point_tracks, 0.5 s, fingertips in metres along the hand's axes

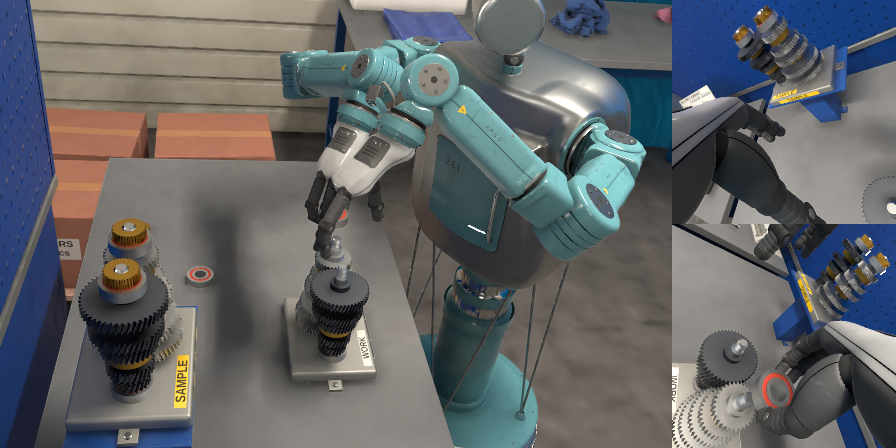R -2 -20 1135, -9 82 57, -56 43 -71, 41, tips 15 19 124, 21 76 125, 4 75 125. L 19 7 970, -10 82 56, 67 -36 64, 96, tips 15 12 123, 21 -102 125, 4 -106 125. Base. Camera 879, 10 -82 -57
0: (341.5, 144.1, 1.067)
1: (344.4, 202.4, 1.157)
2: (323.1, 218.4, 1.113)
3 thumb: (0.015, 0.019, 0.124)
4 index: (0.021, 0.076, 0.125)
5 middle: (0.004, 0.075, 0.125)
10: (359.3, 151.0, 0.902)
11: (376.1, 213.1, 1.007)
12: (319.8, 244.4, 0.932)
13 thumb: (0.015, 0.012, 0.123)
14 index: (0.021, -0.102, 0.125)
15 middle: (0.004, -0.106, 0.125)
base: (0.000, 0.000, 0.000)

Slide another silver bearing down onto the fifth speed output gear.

0: (346.5, 144.2, 1.060)
1: (346.4, 204.6, 1.145)
2: (330.7, 217.0, 1.112)
3 thumb: (0.017, 0.047, 0.116)
4 index: (0.020, 0.055, 0.120)
5 middle: (0.004, 0.065, 0.122)
10: (359.3, 150.8, 0.902)
11: (376.1, 212.9, 1.007)
12: (319.8, 244.1, 0.932)
14 index: (0.021, -0.105, 0.124)
